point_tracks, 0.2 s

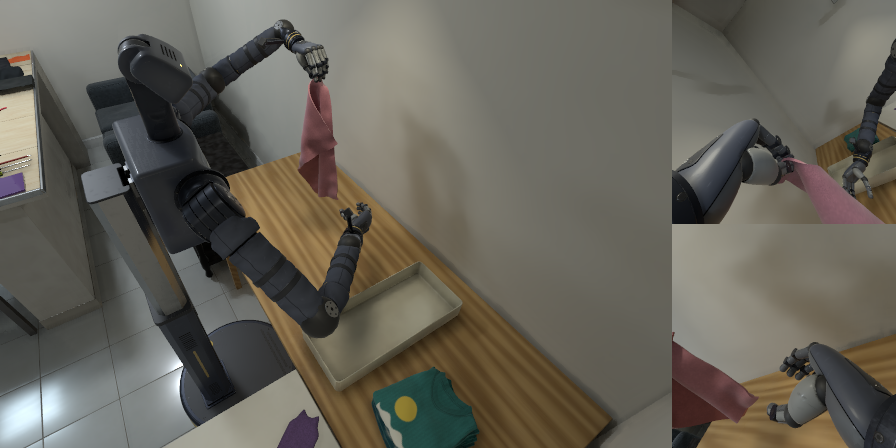R 53 -53 1287, -41 -41 81, 90 -29 31, 50, tips 15 15 125, 21 79 125, 4 80 125, -13 81 122, -28 83 109. L -64 -467 1165, 38 91 20, -48 1 88, 0, tips 15 -41 125, 21 -53 126, 7 -52 125, -12 -47 121, -28 -49 109. Base. Camera 1896, 0 -72 -69
0: (366.3, 221.6, 1.189)
1: (341.0, 210.7, 1.276)
2: (358.6, 205.2, 1.298)
3: (0.015, 0.015, 0.125)
4: (0.021, 0.079, 0.125)
5: (0.004, 0.080, 0.125)
6: (-0.013, 0.081, 0.122)
7: (-0.028, 0.083, 0.109)
10: (300.4, 39.9, 1.141)
11: (313.8, 78.6, 1.174)
12: (316.5, 76.3, 1.156)
13: (0.015, -0.041, 0.125)
14: (0.021, -0.053, 0.126)
15: (0.007, -0.052, 0.125)
16: (-0.012, -0.047, 0.121)
17: (-0.028, -0.049, 0.109)
base: (0.000, 0.000, 0.000)

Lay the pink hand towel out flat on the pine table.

0: (366.7, 218.6, 1.214)
1: (340.3, 208.0, 1.295)
2: (357.7, 201.7, 1.320)
3: (0.015, 0.013, 0.125)
4: (0.021, 0.081, 0.125)
5: (0.004, 0.081, 0.125)
10: (300.3, 39.8, 1.141)
11: (313.8, 78.5, 1.173)
12: (316.5, 76.3, 1.156)
13: (0.020, -0.080, 0.101)
14: (0.019, -0.029, 0.114)
15: (0.005, -0.040, 0.119)
16: (-0.012, -0.046, 0.121)
17: (-0.028, -0.050, 0.109)
